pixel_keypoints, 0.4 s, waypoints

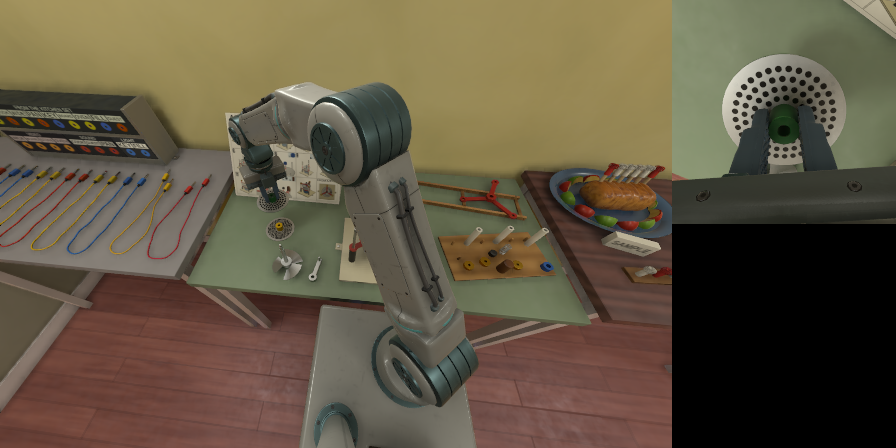R -200 -85 694, 0 59 81, 87 -40 29, 21. Base. Camera 651, 0 -59 -81

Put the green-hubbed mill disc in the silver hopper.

R473406382473460401482455397 B500500500
